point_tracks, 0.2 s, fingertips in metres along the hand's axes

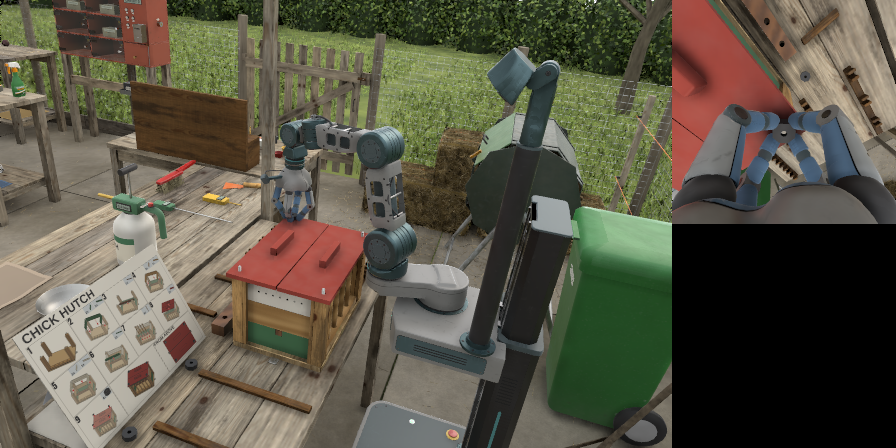R -135 -29 1565, -8 89 45, 22 -43 88, 23, tips 0 -21 155, 21 0 156, 0 21 156, -21 0 157. Base. Camera 950, 8 -89 -45
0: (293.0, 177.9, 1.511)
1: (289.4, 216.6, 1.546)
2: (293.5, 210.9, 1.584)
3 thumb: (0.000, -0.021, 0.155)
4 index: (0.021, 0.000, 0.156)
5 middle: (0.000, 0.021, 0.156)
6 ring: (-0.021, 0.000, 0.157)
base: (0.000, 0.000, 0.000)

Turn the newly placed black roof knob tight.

0: (293.0, 177.3, 1.510)
1: (289.4, 214.9, 1.553)
2: (293.5, 211.5, 1.576)
3 thumb: (0.000, -0.007, 0.148)
4 index: (-0.003, 0.000, 0.142)
5 middle: (0.000, -0.002, 0.143)
6 ring: (0.004, 0.000, 0.141)
